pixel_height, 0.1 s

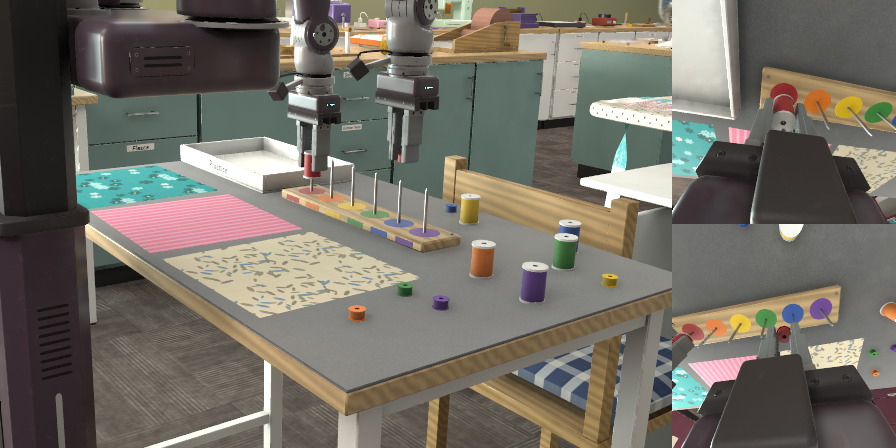R 113 256 1303, 0 100 0, 59 0 -81, 20. L -32 310 1474, 0 100 0, 59 0 -80, 31. Base. Camera 378, 1 28 96, 100 -3 0

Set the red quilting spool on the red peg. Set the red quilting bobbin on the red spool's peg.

R403152122500500500497 L312164063500500500497 B500500500
